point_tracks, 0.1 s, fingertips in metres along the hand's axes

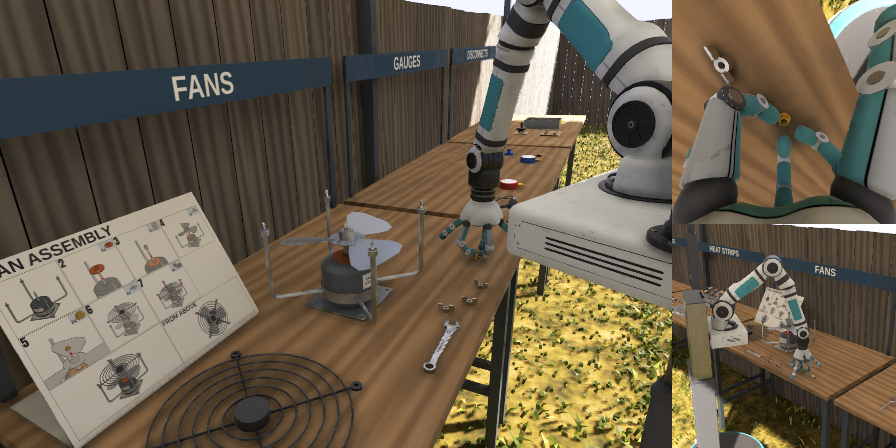R 377 76 1196, 6 93 35, -52 33 -79, 28, tips 0 -22 132, 113 -36 129, 13 17 132, -13 17 132, -113 -37 129. Base. Camera 526, -6 -94 -35
0: (480.4, 208.7, 1.154)
1: (480.4, 248.4, 1.215)
2: (475.4, 255.2, 1.177)
3 thumb: (0.000, -0.022, 0.132)
4 index: (0.113, -0.036, 0.129)
5 middle: (0.013, 0.017, 0.132)
6 ring: (-0.013, 0.017, 0.132)
7 little: (-0.113, -0.037, 0.129)
base: (0.000, 0.000, 0.000)

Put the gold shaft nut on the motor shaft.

0: (480.4, 210.0, 1.156)
1: (480.3, 249.5, 1.217)
2: (475.3, 256.4, 1.179)
5 middle: (0.013, 0.018, 0.132)
6 ring: (-0.012, 0.018, 0.132)
7 little: (-0.112, -0.037, 0.130)
